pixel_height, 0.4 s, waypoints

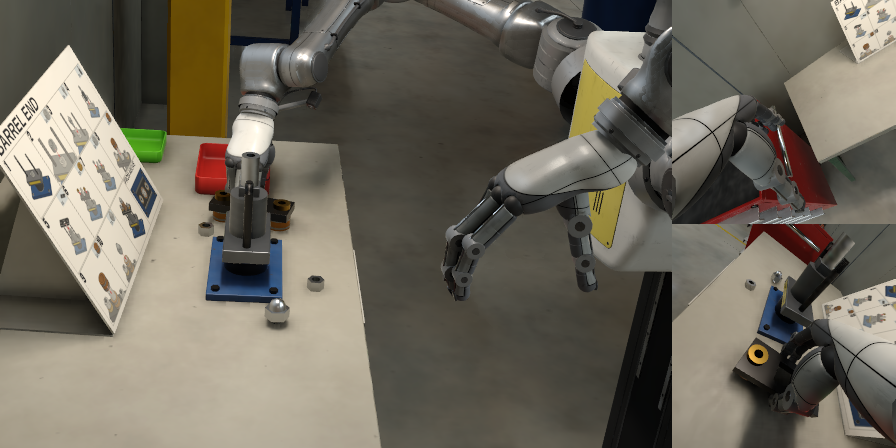R -80 720 1502, 0 100 0, -21 0 -98, 50, tips 13 17 134, 26 83 135, 7 84 135, -11 43 66. L 203 431 796, 0 100 0, 99 0 13, 104, tips 9 10 133, 25 -112 135, 7 -113 135, -11 -113 131. Base. Camera 750, 4 44 90, 100 -8 0

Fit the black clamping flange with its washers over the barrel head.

R252201038500501500485t502529494i499484497m499484496r500502496 B500500500
